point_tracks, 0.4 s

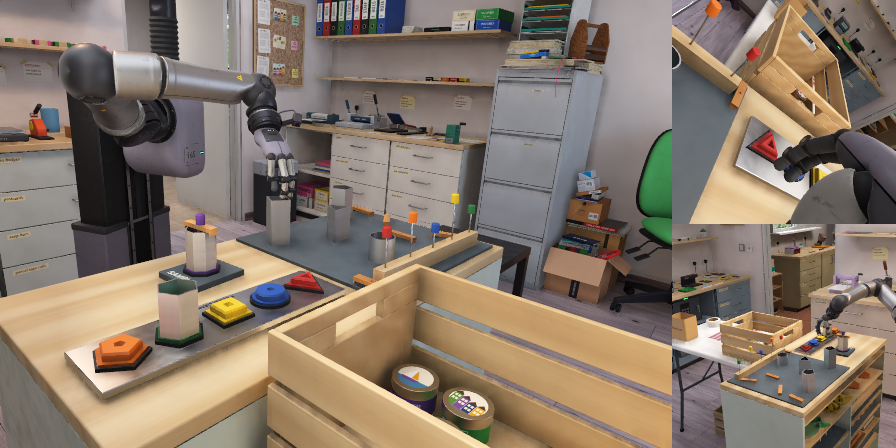R -106 -66 886, -5 96 28, 45 27 -85, 53, tips 13 6 105, 20 72 105, 5 72 105, -8 34 56. Base. Camera 340, 5 -96 -28
0: (279.9, 124.2, 0.852)
1: (272.7, 184.5, 0.917)
2: (286.0, 192.6, 0.855)
3: (0.013, 0.006, 0.105)
4: (0.020, 0.072, 0.105)
5: (0.005, 0.072, 0.105)
6: (-0.008, 0.034, 0.056)
base: (0.000, 0.000, 0.000)

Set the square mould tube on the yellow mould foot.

0: (279.1, 122.8, 0.937)
1: (274.2, 178.0, 1.004)
2: (282.7, 185.1, 0.939)
